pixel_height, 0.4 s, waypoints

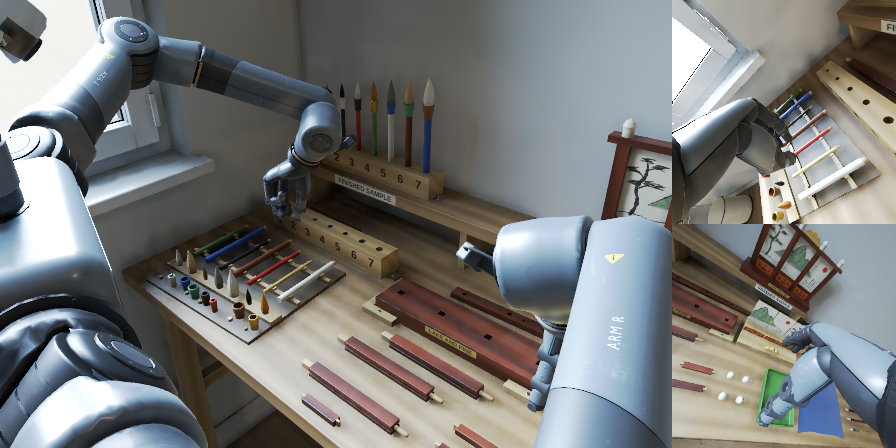R 240 449 438, 0 100 0, 87 0 50, 96, tips 17 -13 122, 29 106 123, 6 107 125, -18 107 121. L -117 537 1006, -4 100 -9, 76 -3 -65, 15, tips 17 -31 124, 25 -63 125, 6 -63 124, -13 -40 67. Base. Camera 711, -2 49 87, 100 5 0

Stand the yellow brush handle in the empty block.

R577376262t500500500 L289260052500500500501t500500500i500500500m500500500r500500500 B500500500
